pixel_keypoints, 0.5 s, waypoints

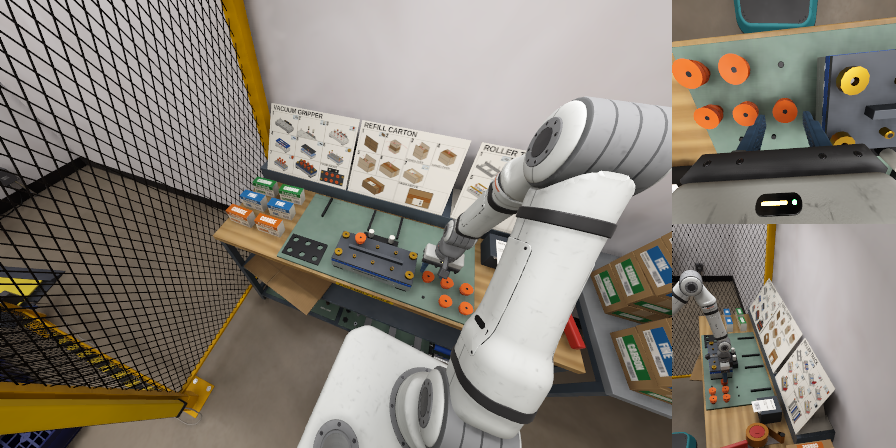R 335 166 779, 0 62 78, -93 -29 23, 53. Base. Camera 1574, 0 -62 -79

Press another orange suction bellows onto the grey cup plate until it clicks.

R607545507604576506583565506 B500500500
